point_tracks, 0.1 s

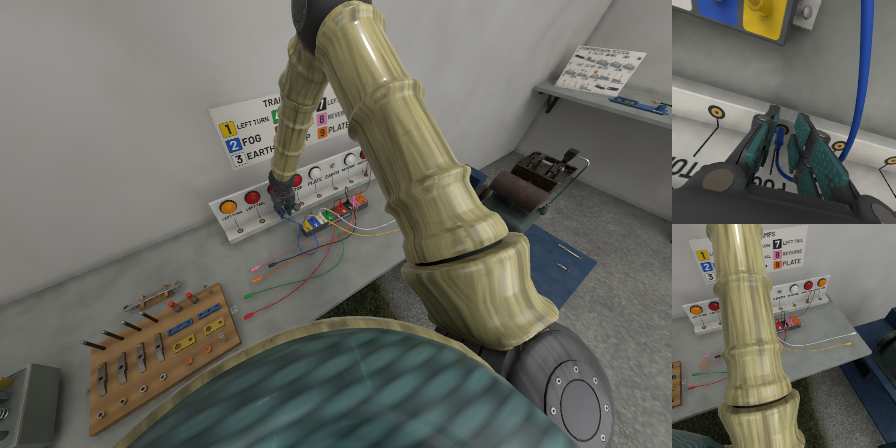R -222 -57 955, -18 42 89, -83 43 -36, 22. Base. Head -26 49. Camera 745, 0 -66 -76
0: (281.9, 194.8, 0.848)
1: (287.3, 207.7, 0.963)
2: (278.3, 211.7, 0.947)
base: (0.000, 0.000, 0.000)
head: (-0.455, 0.855)

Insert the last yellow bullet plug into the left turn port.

0: (281.9, 191.8, 0.829)
1: (287.6, 205.3, 0.944)
2: (278.4, 209.5, 0.929)
head: (-0.452, 0.855)
